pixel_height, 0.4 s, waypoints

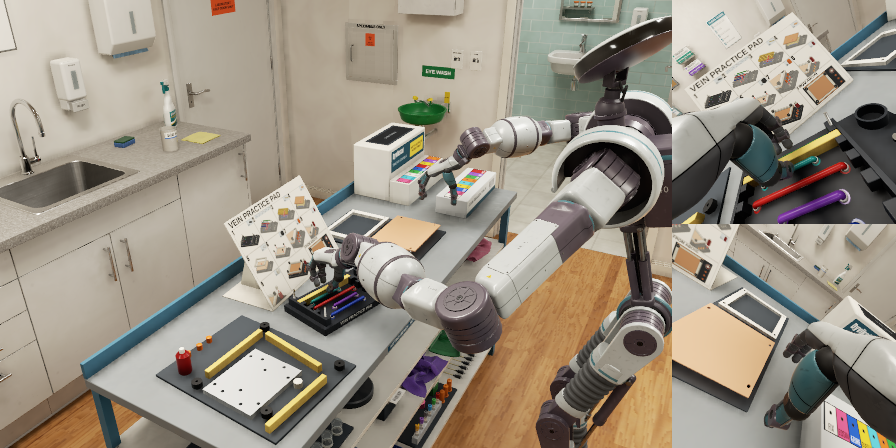R 351 892 2016, 0 100 0, -85 0 53, 100, tips 22 -2 153, 30 119 155, 6 119 154. L -59 960 1549, -18 97 18, 70 25 -67, 21, tips 21 -36 153, 34 -77 155, 9 -78 154. Base. Camera 1023, -1 44 90, 100 3 0

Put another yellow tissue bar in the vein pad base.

R437197131500500500499t500500500m500499500 L323277082500499500504t501501500i500497500m500497500
